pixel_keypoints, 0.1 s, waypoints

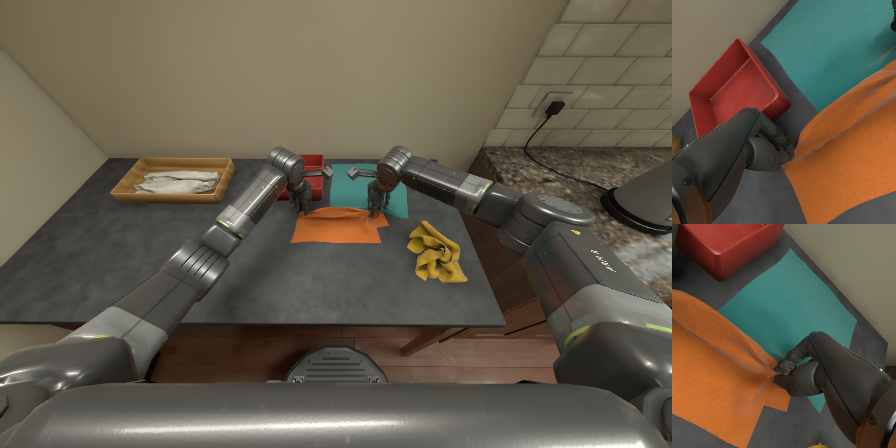R 123 -44 746, 0 82 57, -7 -57 82, 0, tips 15 39 125, 22 51 126, 8 53 127, -13 47 122, -27 49 110. L -100 -46 747, 0 82 58, -7 57 -82, 0, tips 16 -39 125, 22 -49 125, 8 -51 127, -13 -47 122, -28 -49 109. Base. Head 0 53. Camera 593, 0 -60 -80

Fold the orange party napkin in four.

R540427493537482490535474501t504537481i496477489m497487493r500500500l500500500 L466427495t503463481i496520490m497512493r500500500l500499500 B500500500
